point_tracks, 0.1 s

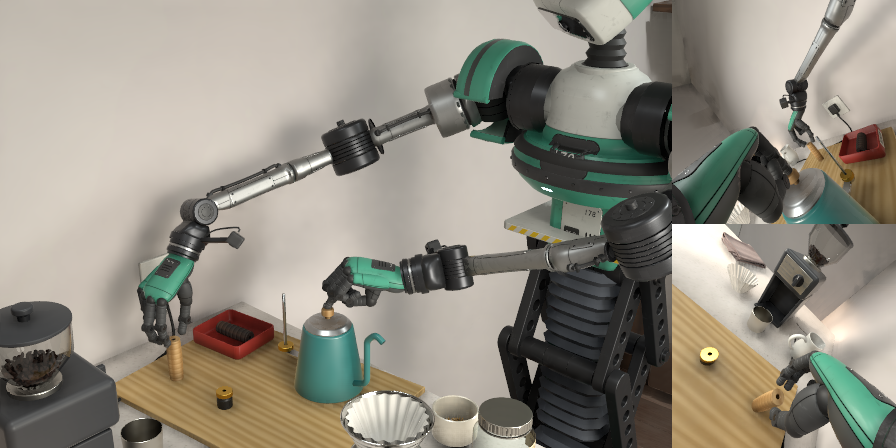R -291 194 1455, 1 93 36, -55 31 -77, 31, tips 15 24 124, 24 70 126, 7 71 125, -10 41 66, -22 39 60. L -7 139 1398, -64 70 32, 77 61 18, 0, tips 21 -44 80, 17 -51 125, 6 -44 75, -10 -40 66, -22 -39 60. Base. Camera 811, -1 -93 -37
0: (166.1, 270.8, 1.411)
1: (181.6, 326.4, 1.474)
2: (161.4, 338.2, 1.435)
3: (0.015, 0.024, 0.124)
4: (0.024, 0.070, 0.126)
5: (0.007, 0.071, 0.125)
6: (-0.010, 0.041, 0.066)
7: (-0.022, 0.039, 0.060)
10: (376.6, 255.7, 1.360)
11: (335.2, 307.5, 1.400)
12: (326.2, 300.5, 1.396)
13: (0.021, -0.044, 0.080)
14: (0.017, -0.051, 0.125)
15: (0.006, -0.044, 0.075)
16: (-0.010, -0.040, 0.066)
17: (-0.022, -0.039, 0.060)
base: (0.000, 0.000, 0.000)

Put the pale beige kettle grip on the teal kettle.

0: (166.1, 278.5, 1.416)
1: (181.6, 333.5, 1.479)
2: (161.5, 345.4, 1.440)
3: (0.015, 0.024, 0.125)
4: (0.024, 0.069, 0.126)
5: (0.007, 0.070, 0.125)
7: (-0.022, 0.039, 0.059)
10: (375.7, 259.5, 1.361)
11: (335.0, 311.6, 1.402)
12: (325.9, 304.7, 1.398)
13: (0.021, -0.045, 0.080)
14: (0.017, -0.050, 0.124)
15: (0.006, -0.043, 0.075)
16: (-0.010, -0.040, 0.067)
17: (-0.022, -0.039, 0.059)
